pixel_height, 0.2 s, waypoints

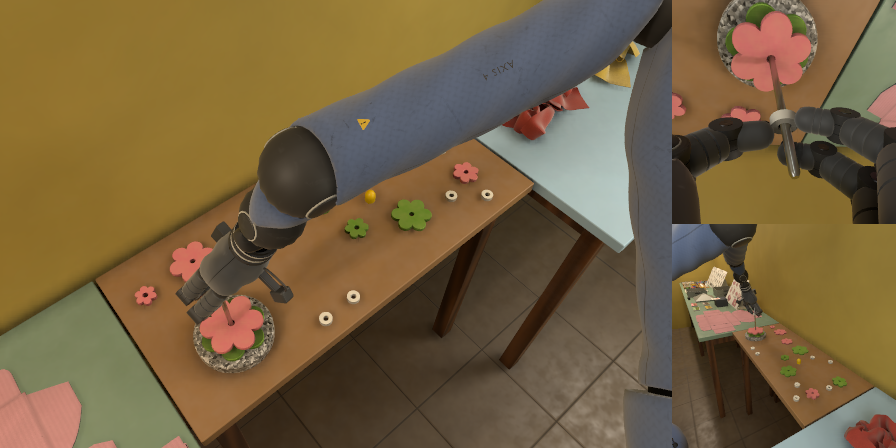R -183 729 396, -42 90 13, -61 -18 -77, 9, tips 0 -20 160, 15 18 161, -15 6 158. Base. Camera 893, 0 82 58, 100 0 0

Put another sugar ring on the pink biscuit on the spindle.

R220300123500500500491t500508496i500490495m500498499
